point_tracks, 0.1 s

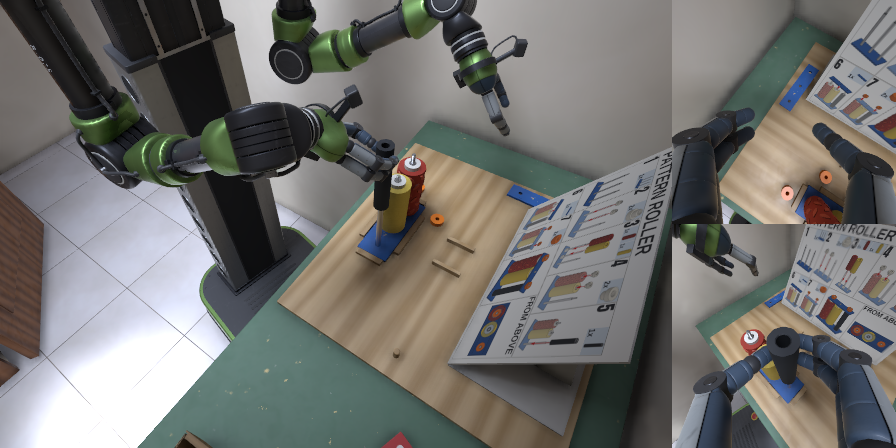R 77 -110 629, 82 21 54, 22 75 -63, 22, tips 0 -19 144, 12 19 146, -12 20 146. L 329 -217 766, 60 56 58, -13 78 -61, 63, tips 0 41 145, 12 -40 146, -12 -40 146. Base. Camera 687, -4 -62 -78
0: (320.3, 131.5, 0.564)
1: (378.0, 148.1, 0.642)
2: (385.6, 164.3, 0.616)
3: (0.000, -0.019, 0.144)
4: (0.012, 0.019, 0.146)
5: (-0.012, 0.020, 0.146)
10: (476.8, 67.0, 0.697)
11: (502.8, 127.6, 0.740)
12: (497.4, 102.2, 0.791)
13: (0.000, 0.041, 0.145)
14: (0.012, -0.040, 0.146)
15: (-0.012, -0.040, 0.146)
base: (0.000, 0.000, 0.000)

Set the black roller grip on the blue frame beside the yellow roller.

0: (322.2, 154.3, 0.598)
1: (378.0, 170.2, 0.671)
2: (382.6, 180.5, 0.654)
3: (0.000, 0.003, 0.134)
4: (0.012, 0.000, 0.139)
5: (-0.012, -0.002, 0.137)
10: (476.7, 66.9, 0.697)
11: (502.7, 127.5, 0.740)
12: (497.3, 102.2, 0.791)
15: (-0.012, -0.041, 0.146)
